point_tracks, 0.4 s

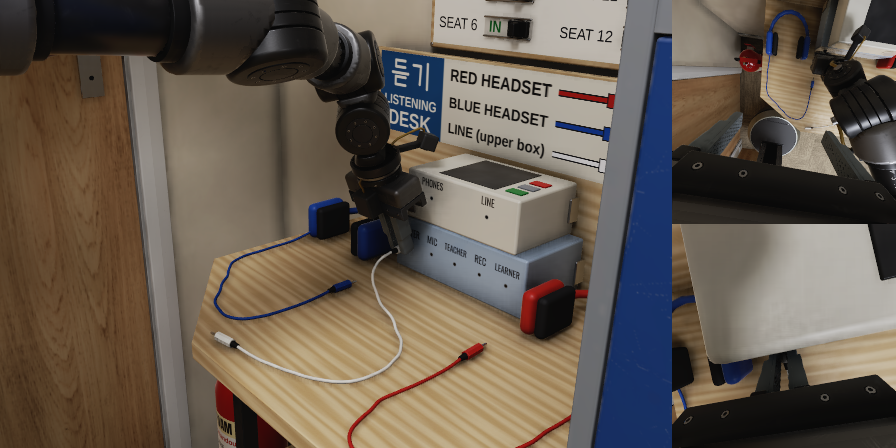R 96 27 1043, 29 79 54, 62 27 -73, 11. L -89 -271 943, 0 93 36, 55 30 -78, 110. Camera 1166, 0 -93 -36
0: (379.1, 174.5, 0.978)
1: (392.8, 238.4, 1.054)
2: (407.0, 244.4, 1.032)
10: (264.7, -76.3, 0.901)
11: (292.5, 24.5, 0.892)
12: (246.5, 17.6, 0.994)

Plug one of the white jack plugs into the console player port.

0: (382.9, 174.6, 0.982)
1: (398.3, 238.9, 1.055)
2: (407.8, 243.0, 1.040)
10: (264.5, -76.3, 0.900)
11: (292.3, 24.6, 0.892)
12: (246.3, 17.7, 0.994)
